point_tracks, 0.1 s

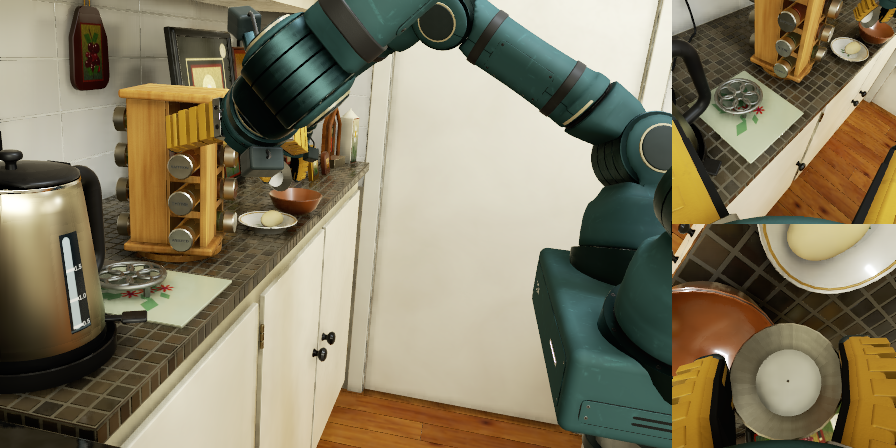R -118 -103 1270, -34 80 50, -76 8 -64, 59. L -107 -90 638, -40 14 91, 91 -2 41, 87. Camera 372, 7 -96 -29
0: (296.2, 124.4, 1.210)
1: (294.1, 173.8, 1.295)
2: (263.4, 174.9, 1.244)
10: (268.3, 102.7, 0.530)
11: (282.4, 140.4, 0.660)
12: (183.7, 137.0, 0.617)

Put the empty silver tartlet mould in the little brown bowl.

0: (295.8, 119.3, 1.237)
1: (298.7, 171.9, 1.310)
2: (269.1, 172.8, 1.264)
10: (268.2, 102.6, 0.530)
11: (282.3, 140.4, 0.660)
12: (183.5, 137.0, 0.617)
